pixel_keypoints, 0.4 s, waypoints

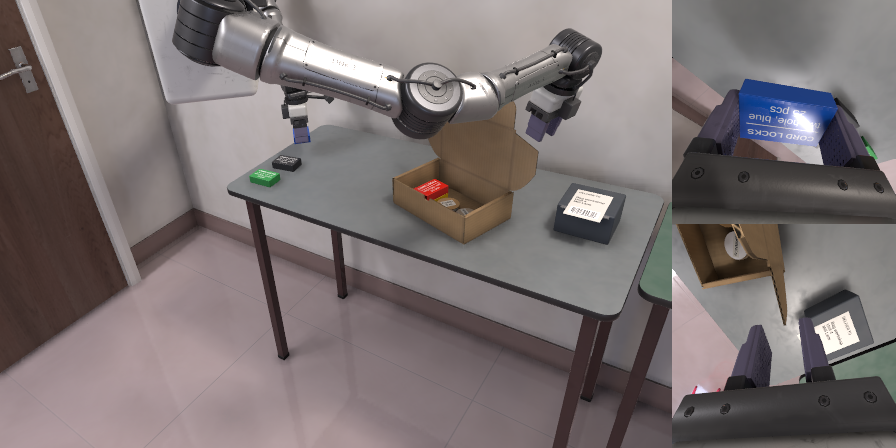R 432 -198 1126, -7 69 72, 81 -38 44, 30. L -108 -282 1653, 9 82 56, 11 55 -83, 74. Camera 753, -9 -83 -56

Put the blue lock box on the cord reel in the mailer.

R724283500 L492306429493375433498357431
